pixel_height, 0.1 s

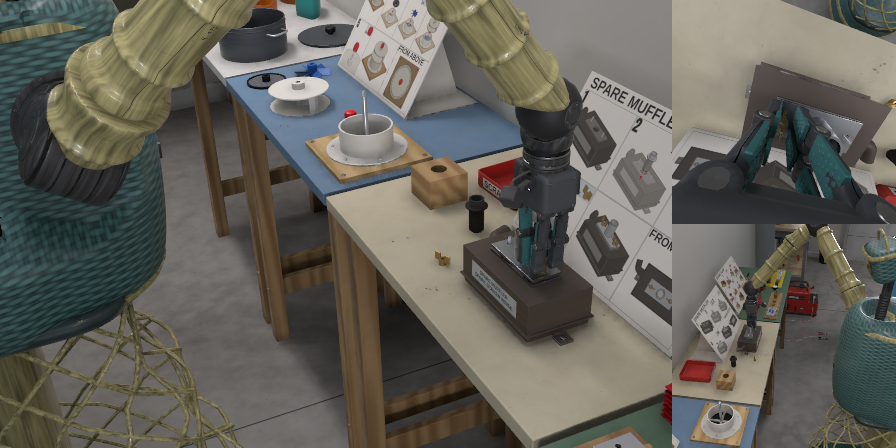R 250 695 1063, 1 100 0, -37 0 93, 17. Base. Camera 812, -4 50 86, 100 7 0

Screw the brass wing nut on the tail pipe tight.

R541249125500475500500 B500500500
